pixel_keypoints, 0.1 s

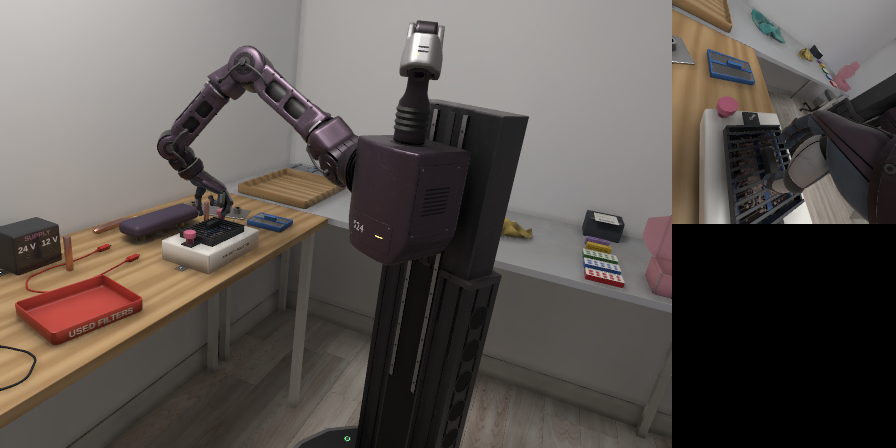R -324 -32 1242, -10 93 34, 94 -2 33, 44, tips 13 11 105, 20 68 105, 5 68 106, -8 34 55, -18 33 50. Base. Camera 543, 11 -93 -34

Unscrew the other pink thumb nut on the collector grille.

R374416487363481498384485476t500501500i500499501r500500500l500500499 B500500500
